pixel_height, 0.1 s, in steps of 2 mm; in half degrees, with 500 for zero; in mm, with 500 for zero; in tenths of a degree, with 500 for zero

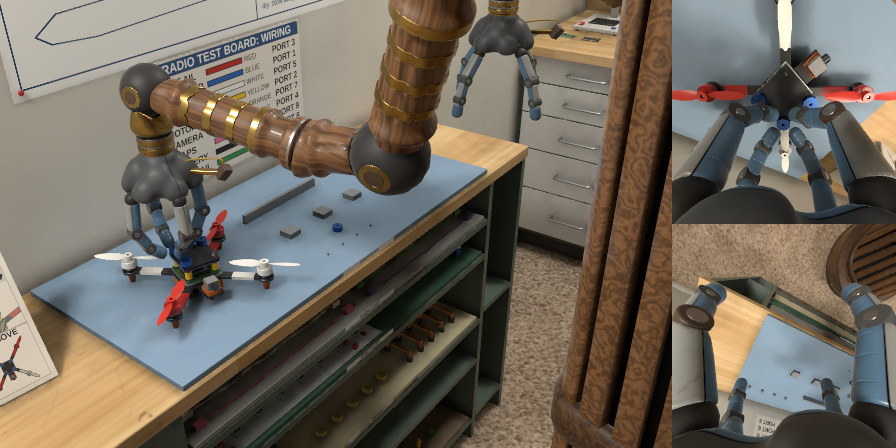R 324 537 1478, 0 100 0, -83 0 -55, 195, tips 0 -110 179, 109 0 179, 0 109 179, -109 0 179. L -306 643 1087, 0 100 1, 60 0 -80, 27, tips 0 23 178, 24 0 179, 0 -24 179, -24 0 179. Base. Camera 1598, -2 49 87, 100 3 0

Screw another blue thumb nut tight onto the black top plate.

R495097530 L173243478499448500499t500500500i500500500m500500500r499500500 B500500500
